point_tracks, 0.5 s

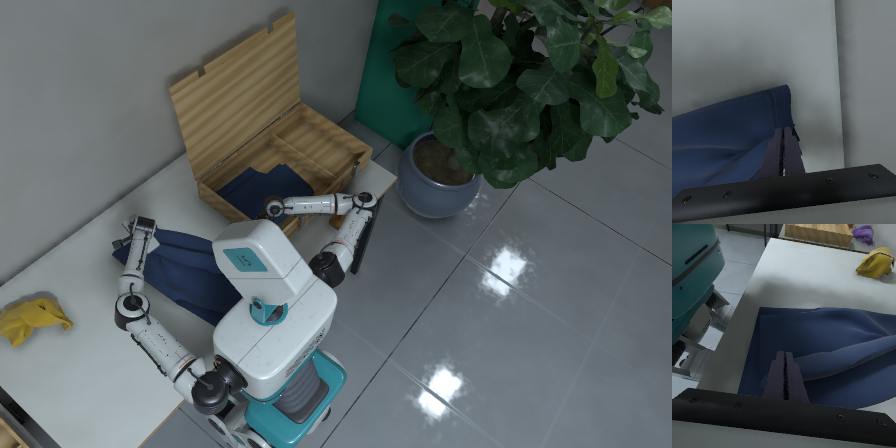R -333 156 1873, -50 83 25, -80 -55 25, 3. L -689 61 1896, -40 19 89, -61 -79 -11, 4. Base. Camera 2528, 13 -56 -82
0: (254.2, 239.6, 1.844)
1: (240.7, 270.4, 1.870)
2: (235.6, 266.6, 1.876)
10: (139.5, 234.5, 1.788)
11: (134.4, 237.9, 1.894)
12: (138.8, 243.2, 1.897)
base: (0.000, 0.000, 0.000)

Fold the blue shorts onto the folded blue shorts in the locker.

0: (253.1, 240.1, 1.837)
1: (238.1, 271.0, 1.857)
2: (233.6, 267.5, 1.862)
10: (137.3, 234.5, 1.779)
11: (132.2, 238.8, 1.884)
12: (136.2, 243.7, 1.886)
